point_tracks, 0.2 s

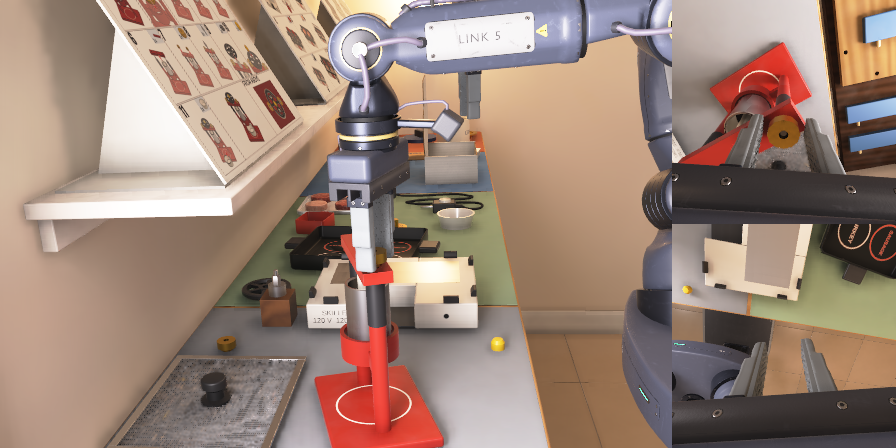R 225 -192 1238, 7 96 28, -11 -28 95, 32. L 44 32 815, 7 96 28, -45 28 -85, 39. Base. Camera 500, -7 -96 -28
0: (467.6, 35.8, 1.204)
1: (473.3, 111.1, 1.213)
2: (464.4, 107.1, 1.263)
10: (368.5, 145.5, 0.781)
11: (363.1, 260.9, 0.790)
12: (384.7, 244.0, 0.840)
base: (0.000, 0.000, 0.000)

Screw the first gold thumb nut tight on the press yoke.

10: (368.1, 146.2, 0.782)
11: (365.8, 259.3, 0.797)
12: (381.9, 246.6, 0.834)
